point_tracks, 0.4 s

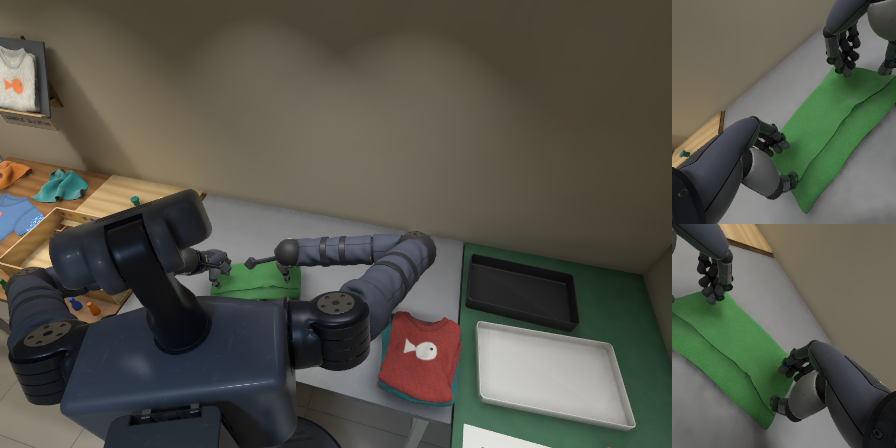R -154 149 1181, 3 73 69, -28 -66 70, 35, tips 15 22 124, 21 72 126, 4 72 125, -13 72 122, -28 74 109. L -344 163 1173, 1 72 69, -21 68 -71, 36, tips 15 -21 124, 21 -73 125, 4 -73 125, -13 -74 121, -27 -76 109. Base. Camera 1020, -2 -69 -72
0: (279.4, 244.9, 1.099)
1: (286.0, 278.8, 1.162)
2: (282.7, 265.4, 1.200)
3: (0.015, 0.022, 0.124)
4: (0.021, 0.072, 0.126)
5: (0.004, 0.072, 0.125)
6: (-0.013, 0.072, 0.122)
7: (-0.028, 0.074, 0.109)
10: (212.2, 250.2, 1.090)
11: (217.1, 284.3, 1.153)
12: (224.9, 269.9, 1.192)
13: (0.015, -0.021, 0.124)
14: (0.021, -0.073, 0.125)
15: (0.004, -0.073, 0.125)
16: (-0.013, -0.074, 0.121)
17: (-0.027, -0.076, 0.109)
base: (0.000, 0.000, 0.000)

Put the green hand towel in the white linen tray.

0: (278.0, 233.2, 1.135)
1: (283.9, 268.5, 1.192)
2: (281.8, 253.8, 1.238)
3: (0.015, 0.017, 0.124)
4: (0.021, 0.076, 0.126)
5: (0.004, 0.077, 0.125)
6: (-0.013, 0.077, 0.122)
7: (-0.028, 0.079, 0.109)
10: (217.3, 237.4, 1.127)
11: (218.8, 272.9, 1.184)
12: (230.9, 257.4, 1.232)
13: (0.015, -0.015, 0.124)
14: (0.021, -0.080, 0.125)
15: (0.004, -0.080, 0.125)
16: (-0.013, -0.079, 0.121)
17: (-0.027, -0.082, 0.109)
